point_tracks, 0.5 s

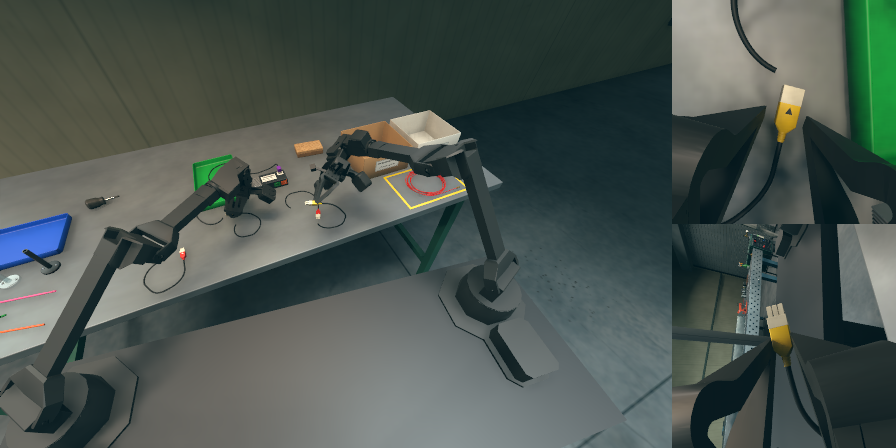R -47 -61 701, -38 85 -37, -36 23 90, 13. L -335 -39 875, -35 56 75, -5 -81 59, 30. Camera 653, 0 -65 -76
0: (334.5, 164.8, 0.745)
1: (319.2, 197.9, 0.686)
2: (315.4, 201.7, 0.716)
10: (236.0, 186.8, 0.785)
11: (234.7, 205.2, 0.890)
12: (232.1, 217.1, 0.860)

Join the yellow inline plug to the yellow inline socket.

0: (334.5, 164.7, 0.745)
1: (318.5, 198.4, 0.690)
2: (315.9, 201.1, 0.711)
10: (236.1, 186.9, 0.786)
11: (234.2, 208.3, 0.883)
12: (232.9, 214.0, 0.869)
